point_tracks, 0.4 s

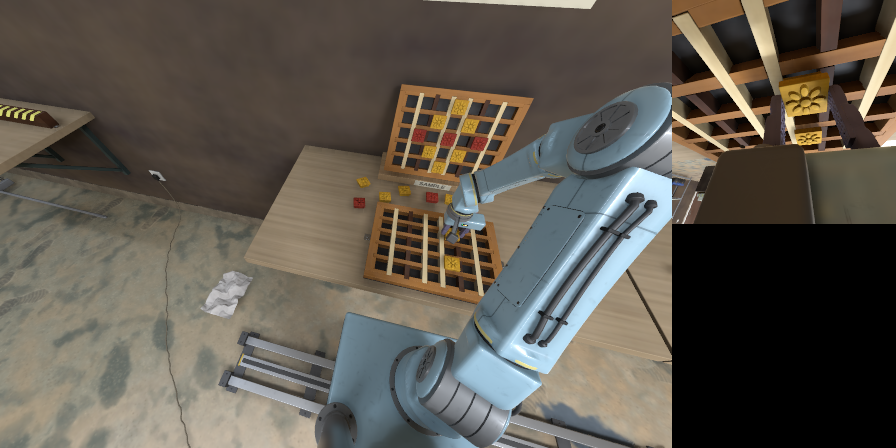R 359 23 730, 0 59 81, 97 19 -15, 43. Base. Camera 657, 0 -59 -81
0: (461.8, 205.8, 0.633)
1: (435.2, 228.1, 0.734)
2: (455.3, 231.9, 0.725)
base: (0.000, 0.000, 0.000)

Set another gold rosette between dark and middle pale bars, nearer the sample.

0: (460.0, 207.8, 0.642)
1: (435.5, 230.0, 0.742)
2: (452.4, 233.2, 0.734)
